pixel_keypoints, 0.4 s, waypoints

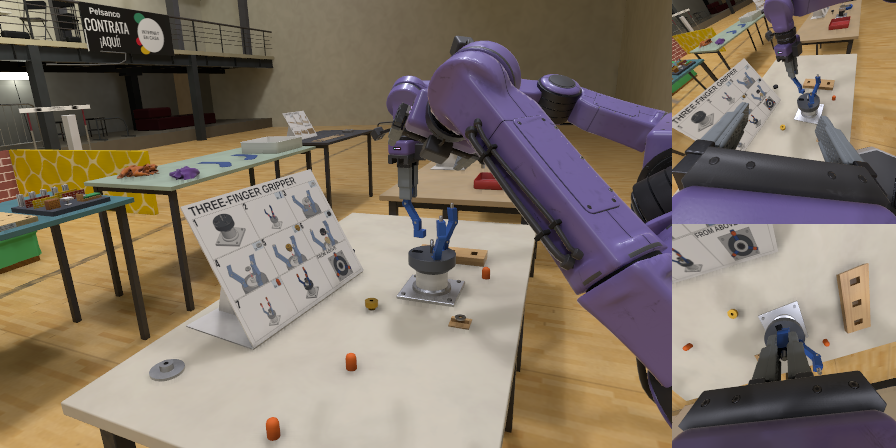R 165 -71 1039, 6 96 28, 58 -26 77, 15. L 137 -114 677, -3 13 99, 93 36 -2, 94. Base. Camera 1242, -5 -96 -28

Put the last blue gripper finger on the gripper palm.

R568380483567462489569459480 L612341500
